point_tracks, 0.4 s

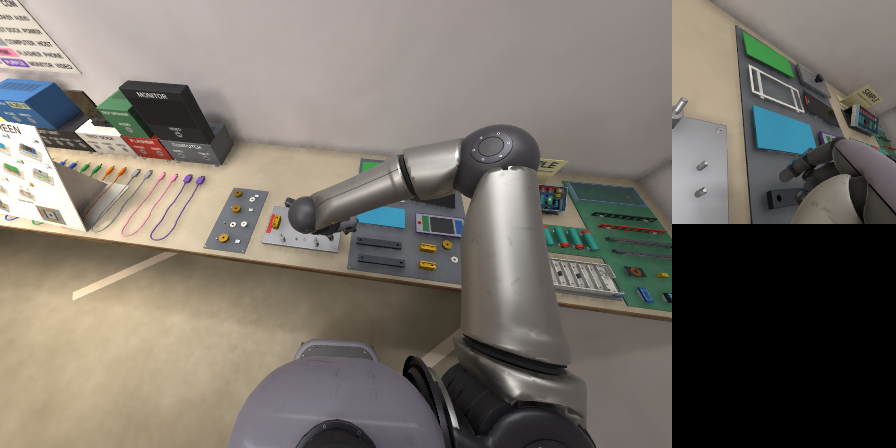R 15 20 611, -1 53 85, 82 -49 31, 35, tips 12 6 104, 12 72 105, 5 37 62, -8 34 55. Base. Head 2 58. Camera 599, 0 -53 -85
0: (341.8, 204.0, 0.509)
1: (332.1, 235.6, 0.602)
2: (348.5, 225.5, 0.619)
3: (0.012, 0.006, 0.104)
4: (0.012, 0.072, 0.105)
5: (0.005, 0.037, 0.062)
6: (-0.008, 0.034, 0.055)
base: (0.000, 0.000, 0.000)
head: (0.043, 1.010)

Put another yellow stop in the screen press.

0: (385.9, 215.2, 0.494)
1: (367.4, 242.6, 0.593)
2: (387.3, 238.7, 0.599)
5: (0.005, 0.036, 0.062)
